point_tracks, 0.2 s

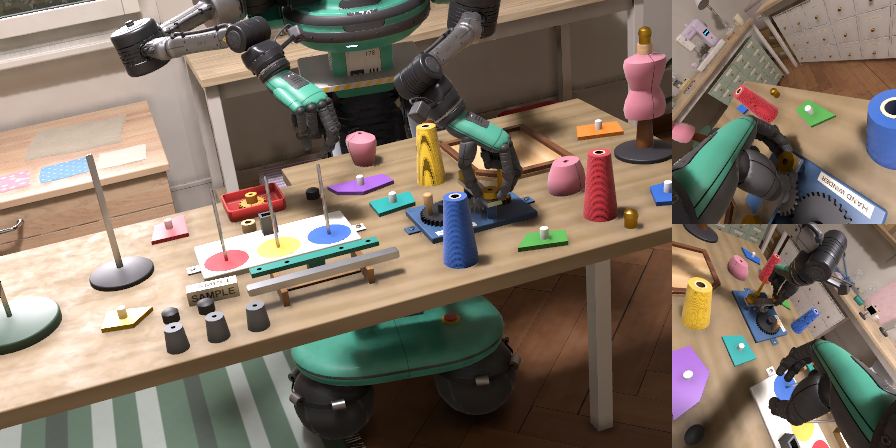R -33 -140 1571, 14 89 42, 77 17 -61, 30, tips 15 24 125, 24 69 125, 6 69 126, -10 40 66, -22 39 60. L 253 -55 1480, 13 90 41, -95 0 30, 23, tips 15 -28 124, 24 -66 125, 6 -65 125, -10 -40 65, -21 -39 59. Camera 671, -14 -90 -42
0: (305.4, 76.9, 1.520)
1: (305.2, 141.3, 1.586)
2: (326.9, 144.6, 1.555)
3: (0.015, 0.024, 0.125)
4: (0.024, 0.069, 0.125)
5: (0.006, 0.069, 0.126)
6: (-0.010, 0.040, 0.066)
7: (-0.022, 0.039, 0.060)
10: (484.0, 120.5, 1.430)
11: (475.6, 189.7, 1.486)
12: (501.7, 189.3, 1.473)
13: (0.015, -0.028, 0.124)
14: (0.024, -0.066, 0.125)
15: (0.006, -0.065, 0.125)
16: (-0.010, -0.040, 0.065)
17: (-0.021, -0.039, 0.059)

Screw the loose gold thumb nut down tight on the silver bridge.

0: (305.4, 76.9, 1.520)
1: (305.2, 141.4, 1.586)
2: (326.9, 144.6, 1.555)
3: (0.015, 0.024, 0.124)
7: (-0.021, 0.039, 0.060)
10: (484.5, 119.6, 1.430)
11: (482.0, 187.5, 1.487)
12: (495.9, 189.5, 1.473)
13: (0.019, -0.060, 0.111)
14: (0.022, -0.049, 0.119)
15: (0.005, -0.050, 0.118)
16: (-0.010, -0.040, 0.063)
17: (-0.020, -0.039, 0.057)
